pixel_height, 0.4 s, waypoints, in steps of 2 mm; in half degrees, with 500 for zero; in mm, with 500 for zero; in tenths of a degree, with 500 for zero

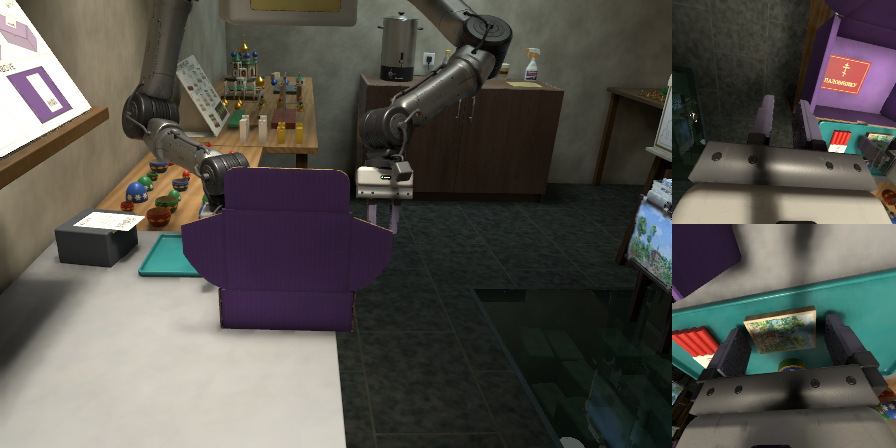R -196 495 1005, 0 100 0, -100 0 -4, 92. L 96 380 908, 0 94 -34, -100 0 -1, 26. Base. Camera 1340, 1 38 92, 100 -4 0

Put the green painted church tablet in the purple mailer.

R228259419500500500500 L381226480500500500500 B500500500
